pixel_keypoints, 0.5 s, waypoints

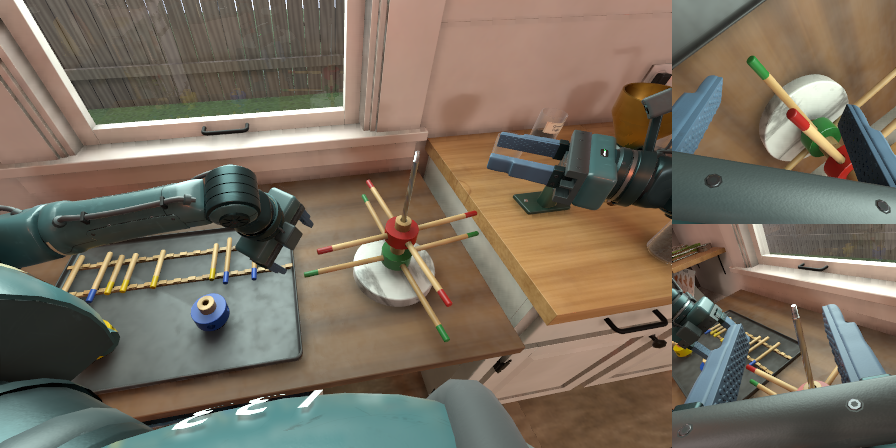R 234 -102 435, -85 -32 42, 53 -60 60, 56. L -78 38 569, 23 35 91, 48 -86 20, 88. Base. Head 21 45. Camera 612, 0 -71 -71

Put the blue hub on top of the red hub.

R767424502659410500670374500 L389535516454521480413577544 B500500500 E499500
